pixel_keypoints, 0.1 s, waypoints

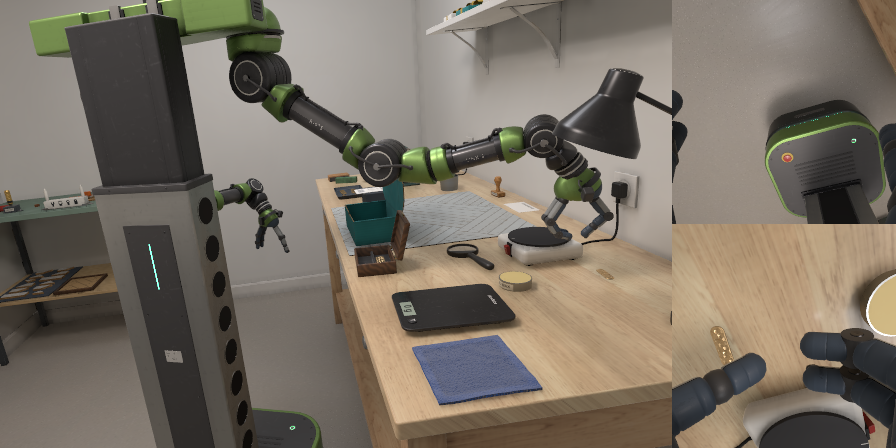R 514 30 997, 10 96 27, -99 6 15, 21, tips 0 -19 129, 12 18 130, -12 18 130. L -249 90 1828, 11 95 29, 80 9 -60, 126, tips 0 75 145, 12 -74 147, -12 -74 147. Base. Camera 1323, -10 -96 -28

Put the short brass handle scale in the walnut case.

R739437500747518500727519500t500501501i500499499m500500500 L432489500450536500423529500 B477447526
